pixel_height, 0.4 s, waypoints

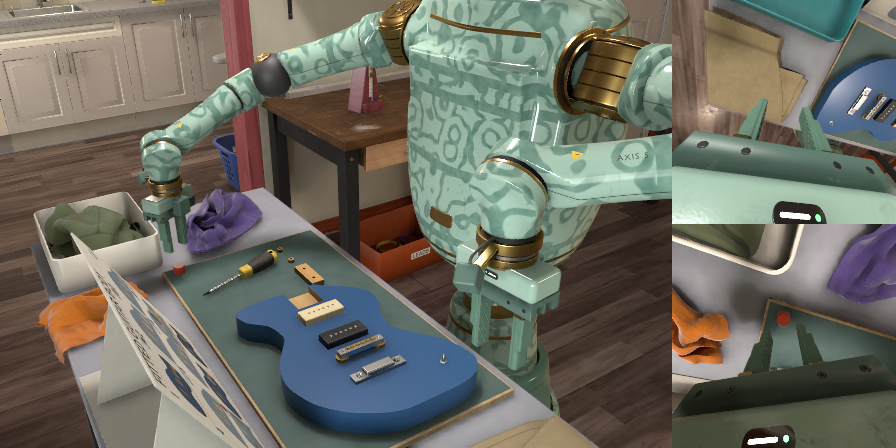R -372 647 1242, 0 100 0, 49 0 87, 34. L 176 469 614, 0 100 0, -59 0 81, 46. Base. Camera 733, -1 44 90, 100 3 0

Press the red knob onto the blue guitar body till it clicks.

R174244081500500500500 L498345264 B500500500
